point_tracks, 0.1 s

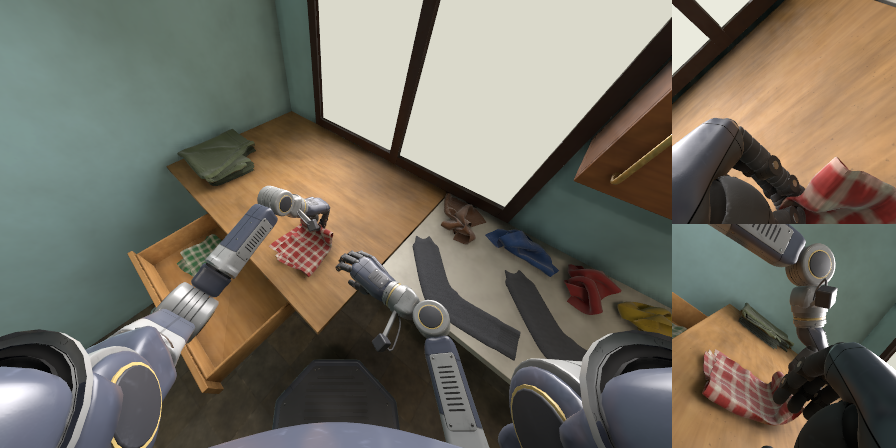R 28 139 609, -43 15 89, -56 -82 -13, 37, tips 15 21 124, 21 72 125, 4 73 125, -13 73 121, -28 75 109. L -51 4 764, 4 58 81, -71 59 -39, 0, tips 15 -33 124, 24 -48 125, 7 -47 125, -10 -43 56, -22 -42 51. Base. Head 0 52. Camera 1408, 0 -62 -79
0: (370.6, 276.8, 0.502)
1: (351.2, 282.2, 0.613)
2: (339.7, 265.7, 0.606)
3: (0.015, 0.021, 0.124)
4: (0.021, 0.072, 0.125)
5: (0.004, 0.073, 0.125)
6: (-0.013, 0.073, 0.121)
7: (-0.028, 0.075, 0.109)
10: (316.2, 200.9, 0.667)
11: (317.9, 226.0, 0.761)
12: (322.2, 222.5, 0.768)
13: (0.015, -0.033, 0.124)
14: (0.024, -0.048, 0.125)
15: (0.007, -0.047, 0.125)
16: (-0.010, -0.043, 0.056)
17: (-0.022, -0.042, 0.051)
base: (0.000, 0.000, 0.000)
head: (0.001, 0.906)

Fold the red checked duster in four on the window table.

0: (362.2, 278.5, 0.517)
1: (343.4, 282.3, 0.627)
2: (332.2, 266.6, 0.618)
10: (316.3, 200.9, 0.667)
11: (317.9, 226.0, 0.761)
12: (322.2, 222.5, 0.768)
13: (0.020, -0.072, 0.105)
14: (0.018, -0.030, 0.116)
15: (0.003, -0.029, 0.113)
16: (-0.011, -0.043, 0.056)
17: (-0.021, -0.041, 0.051)
